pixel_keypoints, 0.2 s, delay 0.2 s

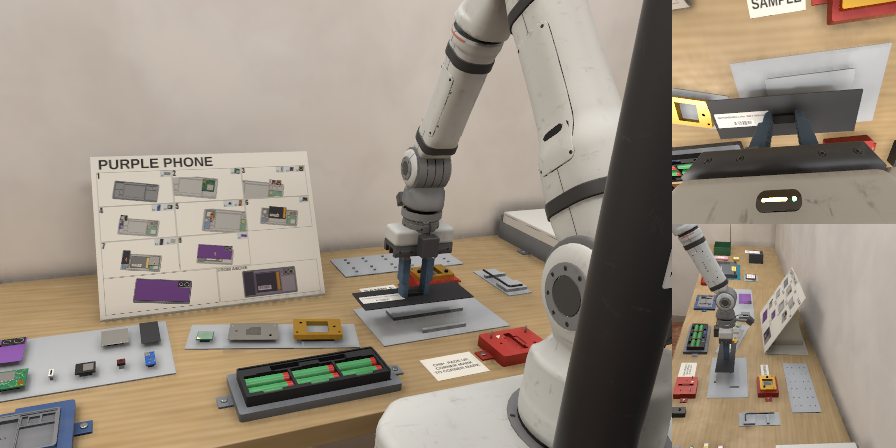R 141 117 1017, -5 95 32, 94 -6 33, 31. Camera 1299, 5 -95 -32

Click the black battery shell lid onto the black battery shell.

R544518423528621426550616424
